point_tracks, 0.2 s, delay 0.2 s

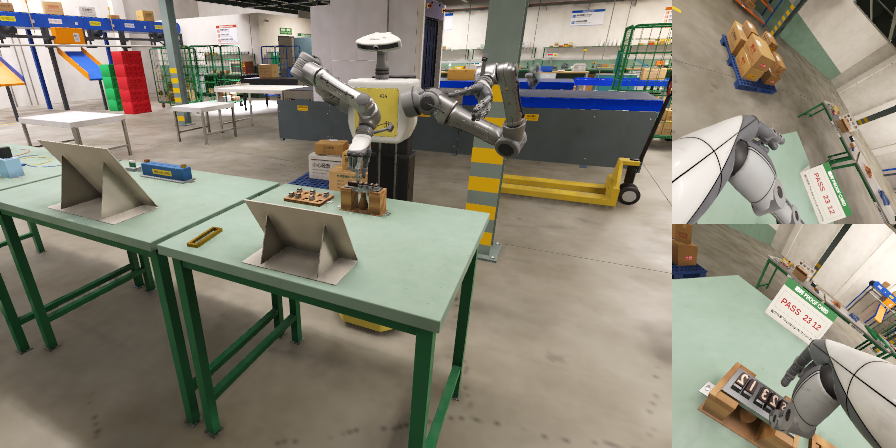R 92 -175 1461, 2 92 39, -47 35 -81, 22, tips 14 24 134, 16 78 136, 7 47 75, -11 44 67. L 430 -410 1347, -88 38 -30, -48 -68 55, 104, tips 9 10 133, 25 -112 135, 6 -113 135, -11 -113 131. Base. Camera 540, -2 -92 -39
0: (360.4, 142.1, 1.414)
1: (362.6, 173.6, 1.478)
2: (357.8, 176.5, 1.443)
3: (0.014, 0.024, 0.134)
4: (0.016, 0.078, 0.136)
5: (0.007, 0.047, 0.075)
6: (-0.011, 0.044, 0.067)
10: (490.0, 91.2, 1.383)
11: (451.1, 91.9, 1.381)
12: (475.2, 110.7, 1.313)
13: (0.009, 0.010, 0.133)
14: (0.025, -0.112, 0.135)
15: (0.006, -0.113, 0.135)
16: (-0.011, -0.113, 0.131)
base: (0.000, 0.000, 0.000)

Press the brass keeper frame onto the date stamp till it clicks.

0: (360.3, 136.2, 1.406)
1: (362.6, 168.0, 1.470)
2: (357.6, 170.9, 1.435)
3: (0.014, 0.023, 0.134)
5: (0.007, 0.047, 0.080)
6: (-0.011, 0.043, 0.070)
10: (490.0, 91.2, 1.383)
11: (451.1, 92.0, 1.381)
12: (475.3, 110.8, 1.313)
